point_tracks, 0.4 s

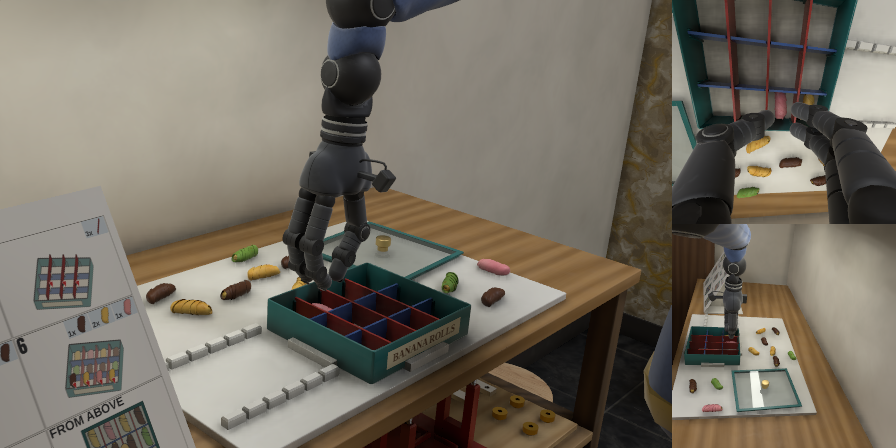R -14 61 1123, -12 95 27, -66 12 -74, 21, tips 0 -25 179, 15 18 179, -15 19 179. Base. Camera 533, 5 -94 -34
0: (336.0, 182.3, 1.091)
1: (334.9, 265.2, 1.139)
2: (314.8, 270.1, 1.108)
3: (0.000, -0.025, 0.179)
4: (0.015, 0.018, 0.179)
5: (-0.015, 0.019, 0.179)
base: (0.000, 0.000, 0.000)

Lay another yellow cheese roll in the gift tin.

0: (328.0, 181.9, 1.093)
1: (325.0, 265.1, 1.138)
2: (311.7, 270.1, 1.111)
3: (0.000, -0.018, 0.176)
4: (0.015, 0.017, 0.178)
5: (-0.015, 0.017, 0.178)
